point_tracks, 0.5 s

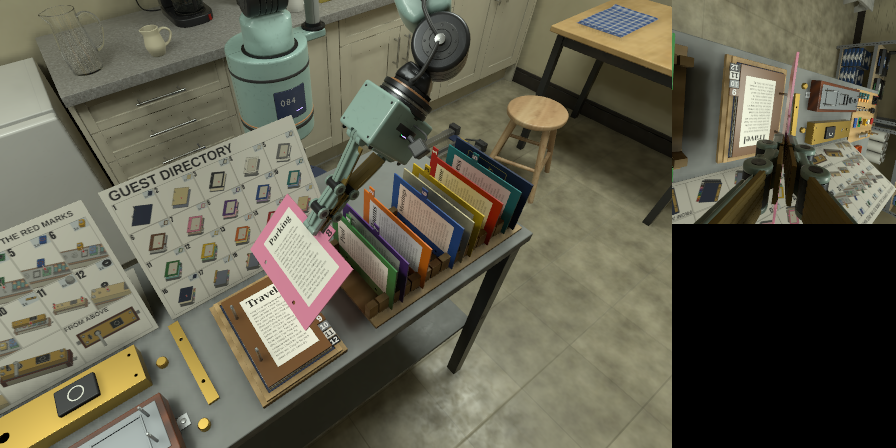R -31 -5 706, -56 78 28, -61 -17 -78, 2. Base. Camera 1618, -4 -67 -74
0: (356.9, 164.7, 0.673)
1: (321.3, 221.4, 0.714)
2: (313.4, 219.3, 0.698)
base: (0.000, 0.000, 0.000)

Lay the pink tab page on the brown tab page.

0: (332.6, 213.6, 0.717)
1: (291.1, 263.1, 0.737)
2: (284.8, 260.4, 0.721)
